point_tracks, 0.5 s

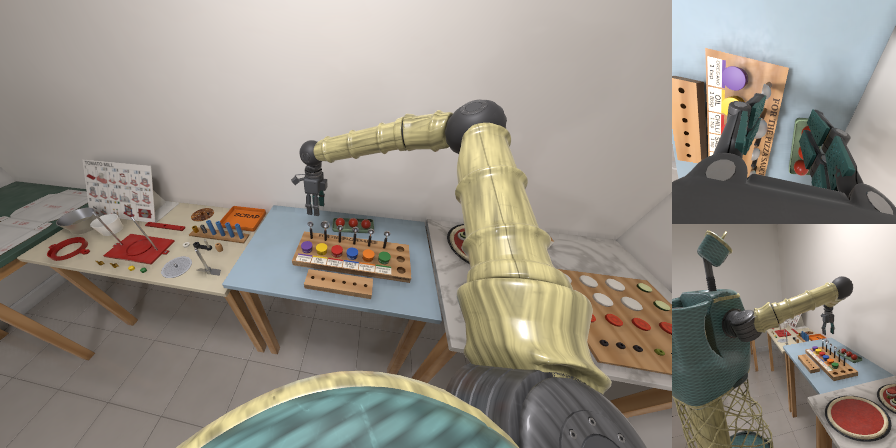R -84 -72 932, 0 75 66, 25 -64 73, 57. Base. Head -24 41. Camera 741, 0 -75 -66
0: (313.1, 180.4, 0.853)
1: (311.8, 211.3, 0.904)
2: (317.7, 200.5, 0.960)
base: (0.000, 0.000, 0.000)
head: (-0.420, 0.720)

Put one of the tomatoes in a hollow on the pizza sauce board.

0: (335.7, 181.2, 0.927)
1: (332.4, 209.5, 0.980)
2: (338.8, 199.9, 1.034)
